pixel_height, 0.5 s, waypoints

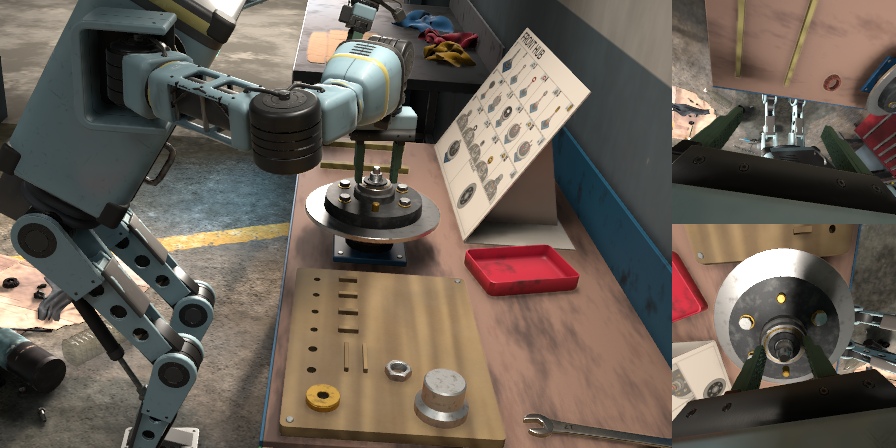R 109 529 1262, 0 100 0, -99 0 -16, 52. L 57 444 1700, -24 93 -28, 6 -27 -96, 110. Base. Camera 654, 3 45 89, 100 -7 0

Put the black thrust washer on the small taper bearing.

R377163148500498500501 L346060209 B500500500
